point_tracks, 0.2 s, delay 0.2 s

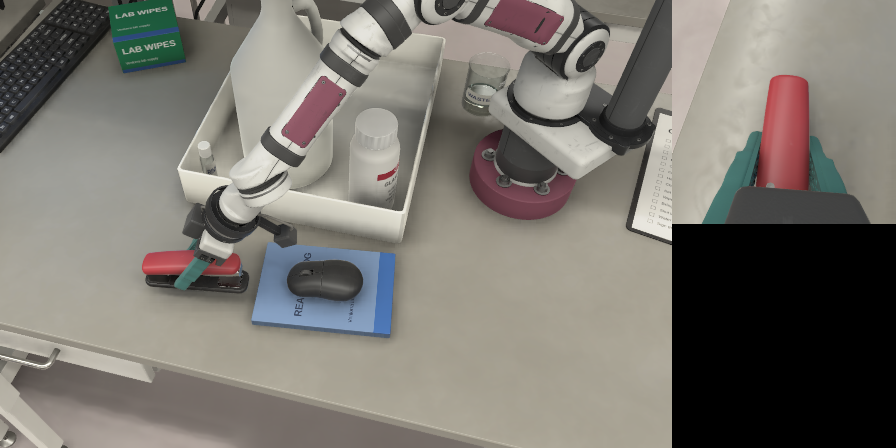R -212 63 910, -52 48 71, 9 -79 60, 35. Camera 826, 0 -61 -79
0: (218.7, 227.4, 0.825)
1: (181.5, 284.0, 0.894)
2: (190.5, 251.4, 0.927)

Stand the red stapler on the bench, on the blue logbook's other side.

0: (219.3, 231.4, 0.831)
1: (183.1, 283.7, 0.903)
2: (190.2, 258.0, 0.930)
